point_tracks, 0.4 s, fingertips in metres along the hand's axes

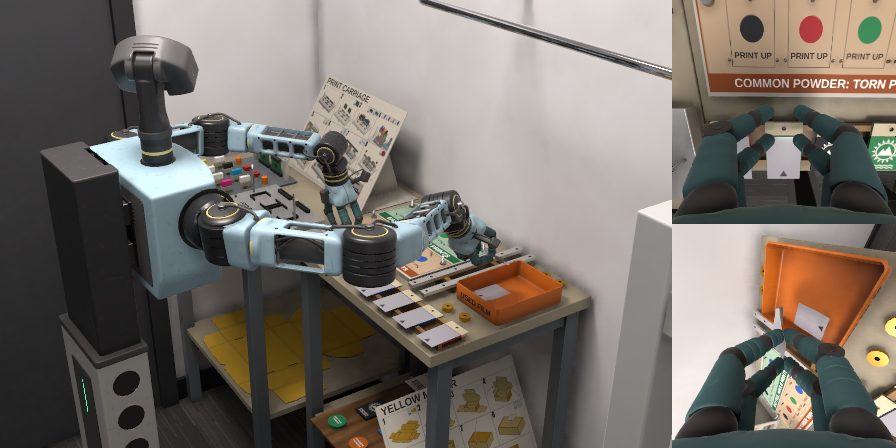R 318 60 1911, 49 41 77, -49 86 -15, 0, tips 19 -6 131, 19 6 133, -19 4 132, -19 -5 132. L 25 8 2199, 17 84 51, 51 37 -78, 19, tips 19 18 131, 19 -18 131, -19 -18 131, -19 18 131. Base. Camera 1018, -2 -90 -44
0: (460.4, 228.3, 1.819)
1: (483.8, 246.9, 1.912)
2: (479.6, 254.9, 1.909)
3 thumb: (0.019, -0.006, 0.131)
4 index: (0.019, 0.006, 0.133)
5 middle: (-0.019, 0.004, 0.132)
6 ring: (-0.019, -0.005, 0.132)
10: (337.0, 184.7, 2.138)
11: (349.2, 229.3, 2.184)
12: (341.0, 223.4, 2.215)
13 thumb: (0.019, 0.018, 0.131)
14 index: (0.019, -0.018, 0.131)
15 middle: (-0.019, -0.018, 0.131)
16 ring: (-0.019, 0.018, 0.131)
base: (0.000, 0.000, 0.000)

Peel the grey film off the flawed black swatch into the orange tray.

0: (478.6, 247.6, 1.846)
1: (501.3, 264.6, 1.939)
2: (497.1, 272.7, 1.936)
3 thumb: (0.019, 0.023, 0.110)
4 index: (0.019, -0.038, 0.094)
5 middle: (-0.019, -0.038, 0.095)
6 ring: (-0.019, 0.037, 0.095)
10: (337.3, 184.8, 2.139)
11: (349.4, 229.4, 2.185)
12: (341.3, 223.6, 2.215)
15 middle: (-0.019, -0.019, 0.131)
16 ring: (-0.019, 0.019, 0.131)
